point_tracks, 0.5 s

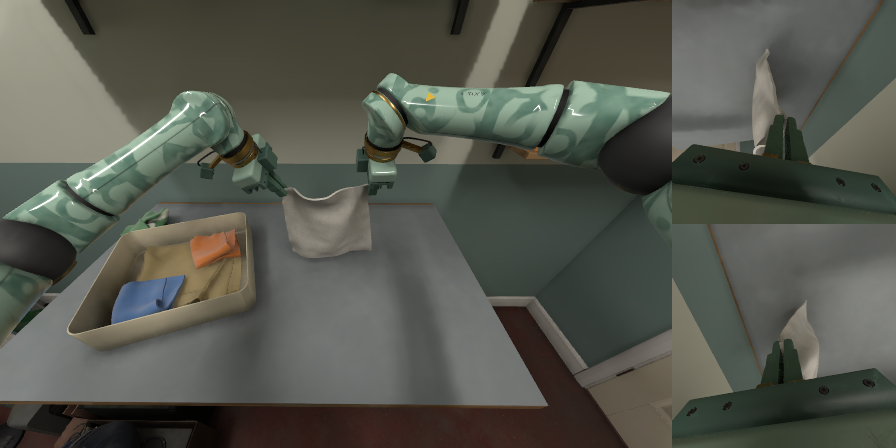R 87 -84 535, 0 46 89, 3 89 -46, 3. L -131 -82 535, 38 42 82, -3 -88 47, 5. Base. Head 0 40. Camera 558, 0 -77 -64
0: (380.2, 150.0, 0.428)
1: (370.8, 183.8, 0.540)
2: (371.8, 191.6, 0.530)
10: (244.2, 154.7, 0.437)
11: (280.5, 184.4, 0.541)
12: (279.6, 192.9, 0.529)
base: (0.000, 0.000, 0.000)
head: (0.001, 0.698)

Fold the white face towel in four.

0: (380.1, 150.1, 0.429)
1: (370.8, 184.2, 0.540)
2: (371.7, 191.1, 0.531)
10: (244.2, 154.7, 0.436)
11: (280.5, 184.1, 0.541)
12: (279.6, 193.1, 0.529)
